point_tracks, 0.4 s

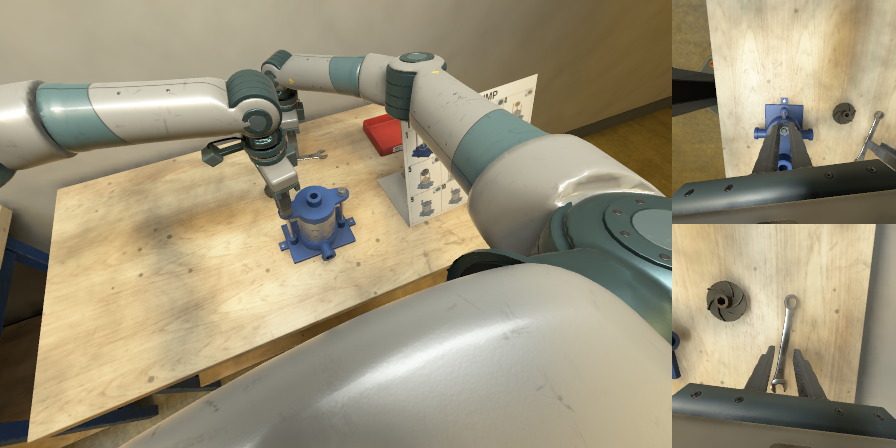R -135 -238 885, 0 50 87, -21 -85 49, 34. L -115 -38 612, 0 50 86, -53 -73 43, 16. Base. Head -28 60. Camera 692, 0 -50 -87
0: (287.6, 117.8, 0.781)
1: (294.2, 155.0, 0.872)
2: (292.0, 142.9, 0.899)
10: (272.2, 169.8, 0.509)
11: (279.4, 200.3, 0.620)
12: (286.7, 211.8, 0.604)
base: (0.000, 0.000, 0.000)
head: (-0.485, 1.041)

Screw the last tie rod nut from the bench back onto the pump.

0: (287.6, 117.7, 0.781)
1: (294.2, 154.9, 0.872)
2: (292.0, 142.9, 0.898)
10: (271.8, 169.6, 0.509)
11: (271.7, 204.0, 0.615)
12: (293.9, 207.5, 0.610)
head: (-0.484, 1.041)
